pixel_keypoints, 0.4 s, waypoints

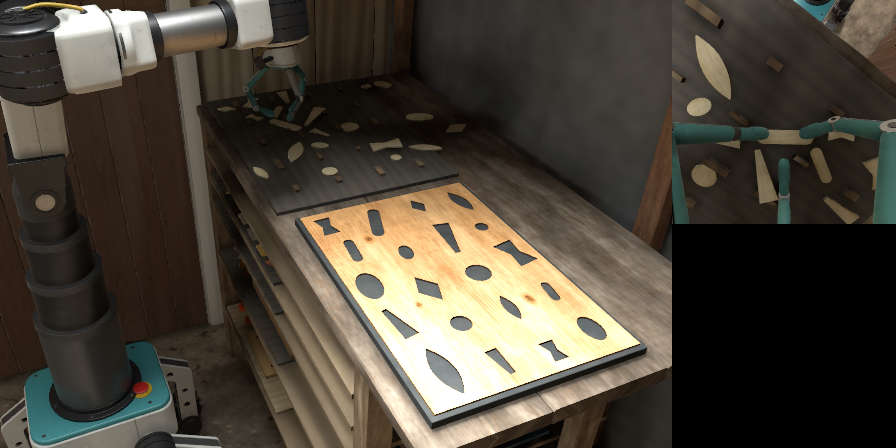R -120 -233 1614, 0 86 51, -47 -45 76, 45, tips 0 -29 168, 25 14 168, -25 14 168. Base. Camera 716, 0 -83 -56

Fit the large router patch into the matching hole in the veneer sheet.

R447294507455374509445359508t500500500i500500500m500500500 B500500500
